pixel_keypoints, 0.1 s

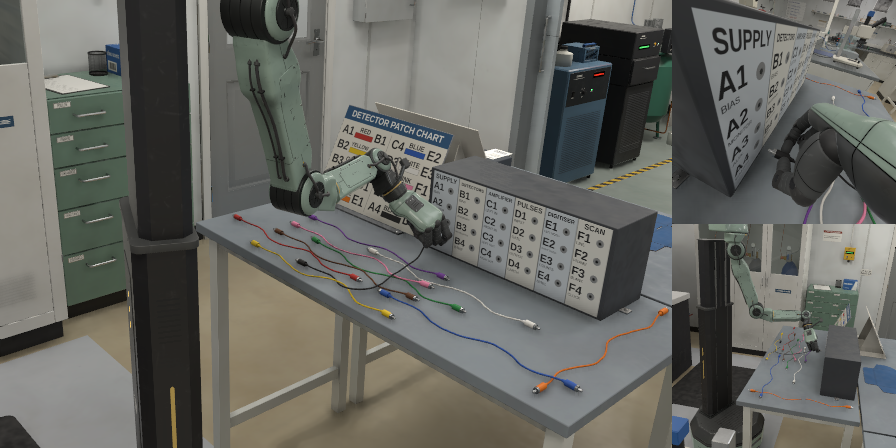R 250 50 2010, 24 76 61, 72 28 -64, 0, tips 22 41 128, 25 68 131, 8 54 76, -13 51 68. Base. Camera 831, 4 -93 -37

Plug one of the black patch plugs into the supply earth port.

R587480503593532502597534505t502507497i500493496m500499501r500499500 B500500500
